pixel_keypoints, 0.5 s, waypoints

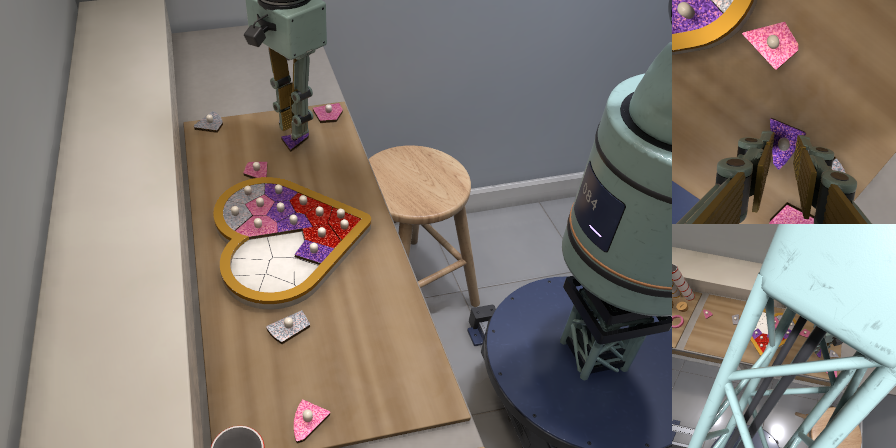R -79 -193 1242, 2 73 68, -65 -51 56, 24. Base. Camera 783, -1 -72 -70

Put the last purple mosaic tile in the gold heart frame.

R454272506465363506449346508 B500500500
